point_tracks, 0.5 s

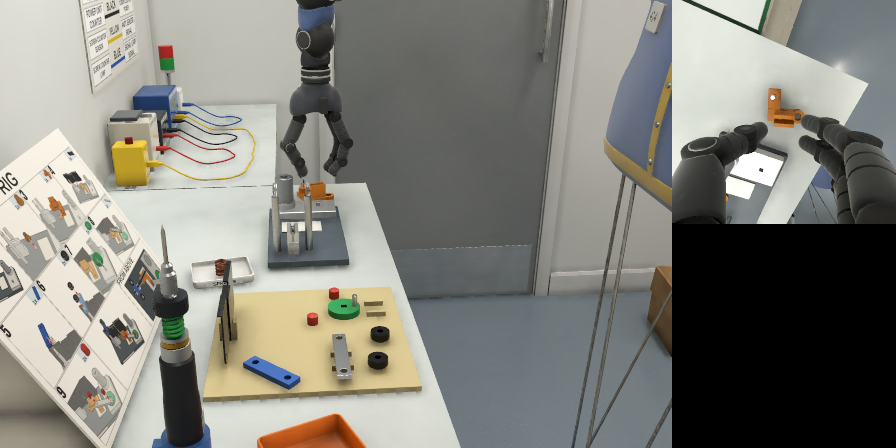R -40 -123 1474, 0 93 37, 92 -15 35, 42, tips 0 -33 177, 15 31 178, -15 31 178. Camera 520, -1 -93 -38
0: (315.2, 108.8, 1.429)
1: (302.3, 166.5, 1.463)
2: (329.5, 163.1, 1.485)
3: (0.000, -0.033, 0.177)
4: (0.015, 0.031, 0.178)
5: (-0.015, 0.031, 0.178)

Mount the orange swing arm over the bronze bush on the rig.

0: (314.9, 126.8, 1.445)
1: (302.5, 183.5, 1.479)
2: (329.4, 179.7, 1.501)
4: (0.015, 0.030, 0.178)
